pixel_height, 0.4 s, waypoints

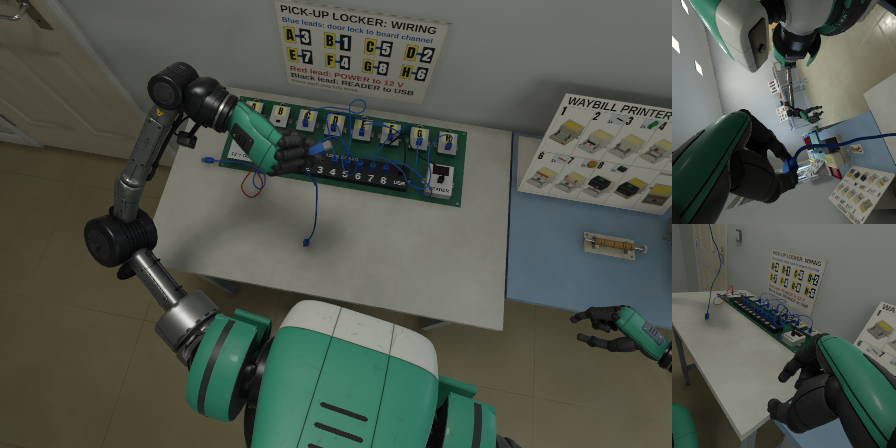R 516 839 50, -56 83 6, -34 -29 90, 12, tips 15 28 124, 15 66 126, 6 44 74, -10 40 66, -21 39 60. L -39 560 315, 83 48 28, -33 3 94, 3, tips 14 -33 125, 16 -59 126, 7 -45 63, -10 -43 56, -22 -42 51. Base. Camera 1061, 0 95 32, 100 0 0

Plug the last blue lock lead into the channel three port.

R580327222500500500499t500500500i500500499m500500500r500501499l500500500 L314141500500507500497t502485495i502514495m500500500r500499500l500500500 B495473534
